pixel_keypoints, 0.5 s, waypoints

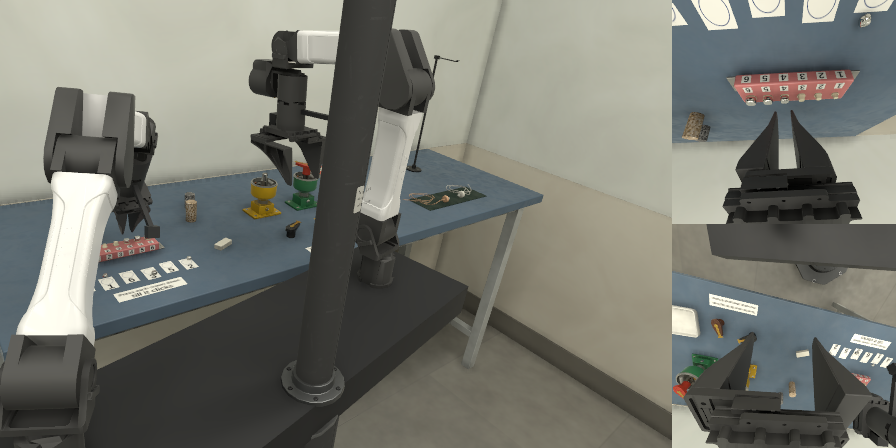R -66 -97 1017, -8 92 39, -66 24 -71, 75. L -430 9 1032, -47 53 71, -73 22 -65, 17. Camera 554, 13 -90 -42

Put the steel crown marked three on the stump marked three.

R470339500482422500450434500 L316463470293517470314510475
